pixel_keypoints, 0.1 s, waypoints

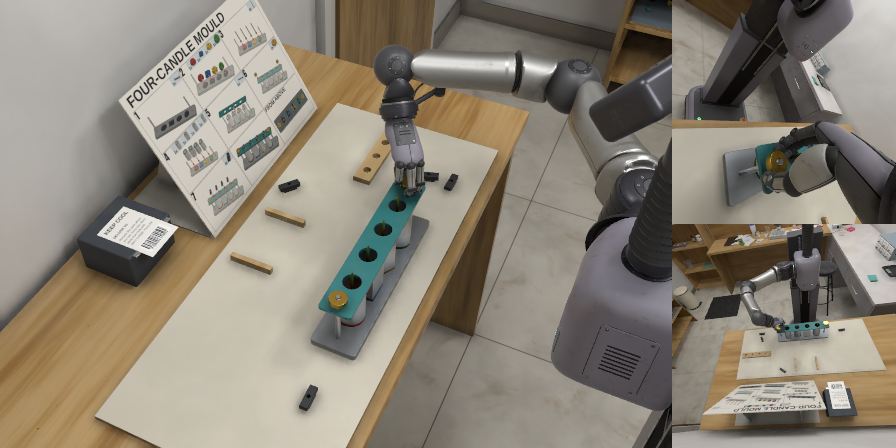R 126 -71 1376, 0 69 72, 18 71 -68, 25, tips 12 20 105, 20 57 105, 5 58 105, -9 34 55. Base. Camera 1063, 0 -69 -72

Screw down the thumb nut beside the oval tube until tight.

R576357501570430497573445506t503528489i498489496m500489495r500500497 B500500500
